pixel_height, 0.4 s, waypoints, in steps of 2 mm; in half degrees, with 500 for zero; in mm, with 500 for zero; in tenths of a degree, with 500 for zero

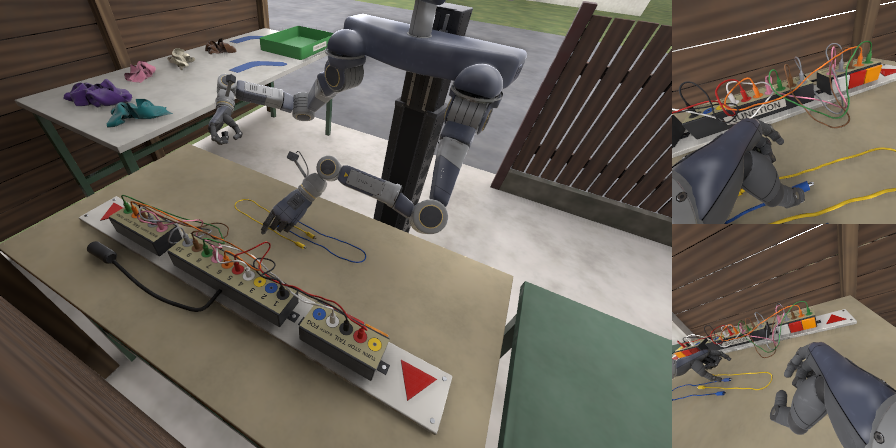R -320 562 954, 60 57 -56, -69 0 -73, 11, tips 18 28 106, 18 65 108, 7 43 75, -10 41 66, -22 39 59. L -149 660 671, -45 88 13, 50 12 86, 49, tips 15 -3 125, 15 -90 125, 7 -43 74, -10 -40 66, -21 -39 60. Base. Camera 1482, 4 70 72, 100 -6 0

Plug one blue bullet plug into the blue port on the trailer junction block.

R232142460500500500501t500500500i500500501m500500500r500500500l500500500 L273227401496500503499t500500500i500500500m500500500r500500499l501500498 B500500500
